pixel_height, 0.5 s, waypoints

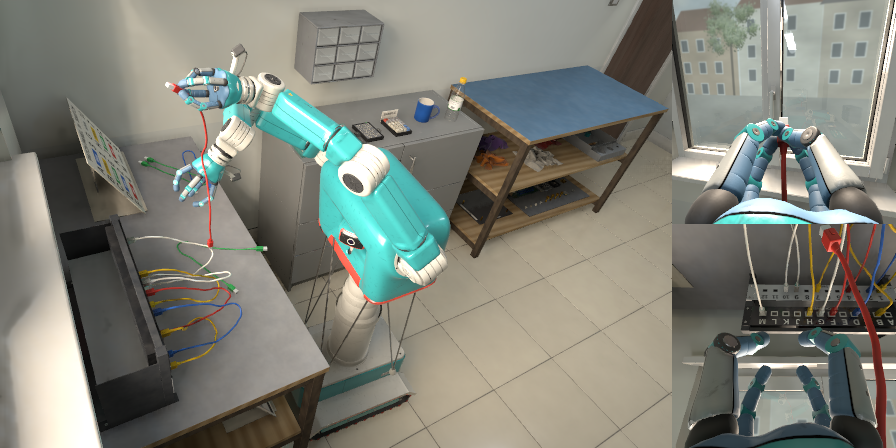R -274 836 1005, -56 76 -33, -10 -45 -88, 46, tips 0 -30 123, 30 0 123, 0 30 123, -30 0 123. L -242 478 916, -74 -27 -61, -29 -69 66, 2, tips 0 0 121, 7 0 123, 0 -16 122, -15 0 122. Base. Camera 1164, 10 66 75, 99 -14 0

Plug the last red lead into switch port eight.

R196182328499500501499t500500500i501500500m500500500r500500500 L182084686500500500498t500478481i465500466m502536471r533498474 B499500500
